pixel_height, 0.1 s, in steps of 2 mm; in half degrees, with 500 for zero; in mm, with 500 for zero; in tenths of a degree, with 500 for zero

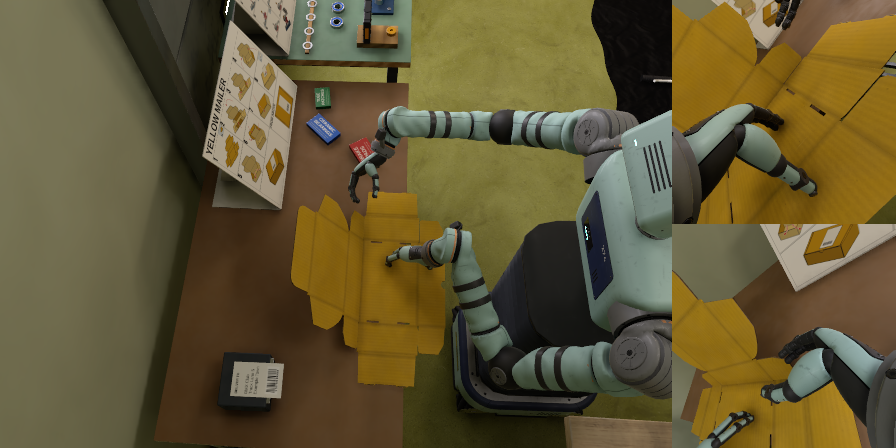R 22 1273 676, 3 21 -98, -82 56 10, 45, tips 13 11 105, 18 68 106, 4 69 105. L 134 1346 517, 4 100 -1, 98 -4 -19, 81, tips 13 11 103, 18 -89 104, 3 -90 105. Base. Camera 2183, -4 90 43, 100 4 0

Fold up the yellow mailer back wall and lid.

R367194454514494508499t500500500i500500500m500500500 L409264415500500497500t500500500i500500500m501502502 B500500500
